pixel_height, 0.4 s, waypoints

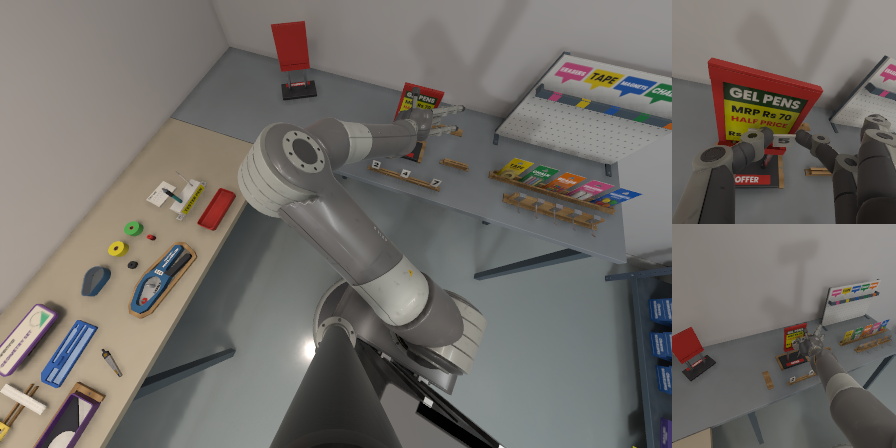R 301 584 630, 51 40 76, 86 -27 -44, 28, tips 0 -26 176, 30 110 169, 0 25 178, -30 108 170. Base. Camera 815, 0 93 36, 100 0 0

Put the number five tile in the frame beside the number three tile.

R423111232500500500485t500505499i500505496m500492498r500506495 B500500500
